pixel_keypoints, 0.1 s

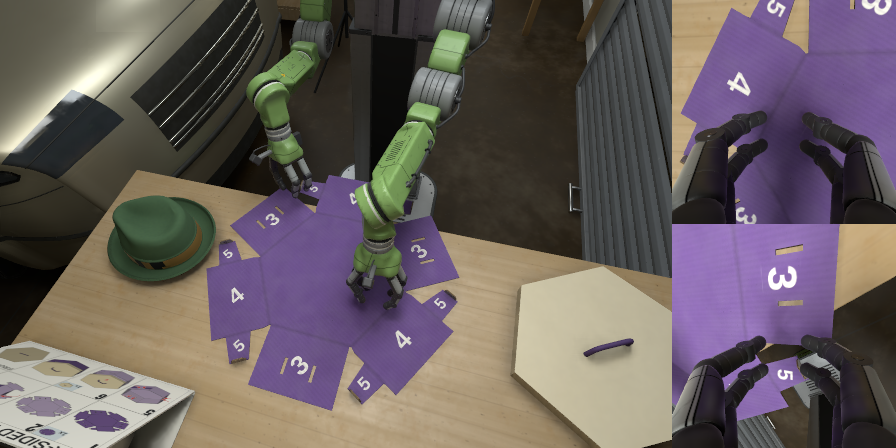R -110 -100 1059, 16 75 64, -64 -42 65, 38, tips 19 -27 147, 18 27 147, -18 27 147, -18 -27 147. L 88 153 871, 4 77 64, -94 -18 28, 38, tips 18 27 147, 18 -27 147, -18 -27 147, -18 27 147. Base. Camera 868, -6 -55 -83

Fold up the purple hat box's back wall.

R442381505458449501447432509t500500500i500500500m500500500r500500500 L538568496523622494552632491t500500500i500500500m500500500r500500500 B500500500
